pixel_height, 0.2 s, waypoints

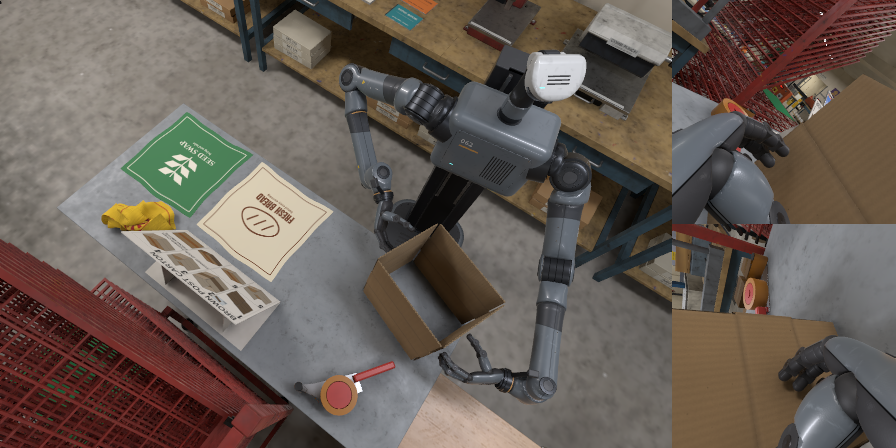R 272 1110 462, 65 -12 -75, -49 69 -54, 80, tips 17 -1 124, 28 94 125, 6 96 125, -17 95 121. L 421 1140 146, -53 5 85, 85 0 53, 80, tips 17 1 123, 28 -95 124, 6 -95 125, -17 -95 121. Base. Camera 1299, 6 91 42, 100 -7 0

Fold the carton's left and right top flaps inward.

R399238189500500500501t500500500i500499500m500500499r500500500 L458349159500500500500t500499500m500500501r500500500
